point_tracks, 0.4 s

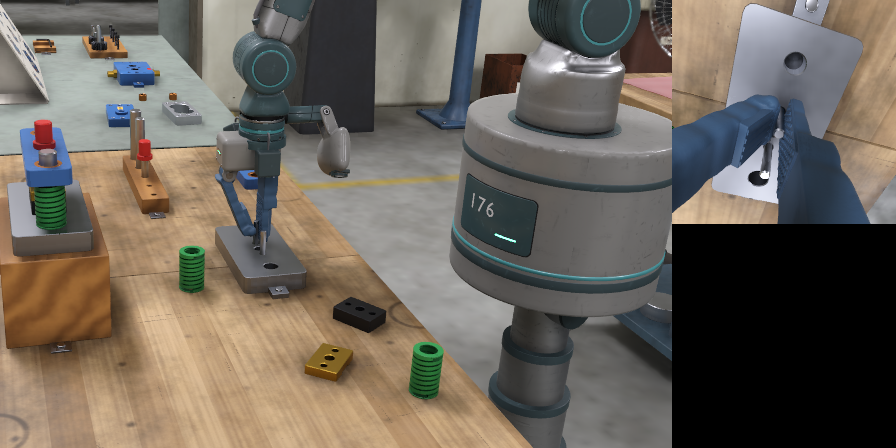R -114 10 1313, -7 92 38, 94 -8 35, 6. Base. Camera 561, 7 -92 -38
0: (259.8, 151.6, 1.268)
1: (248.4, 230.8, 1.309)
2: (265.5, 229.4, 1.318)
base: (0.000, 0.000, 0.000)

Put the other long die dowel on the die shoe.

0: (259.5, 151.8, 1.268)
1: (243.1, 231.4, 1.307)
2: (270.3, 229.1, 1.321)
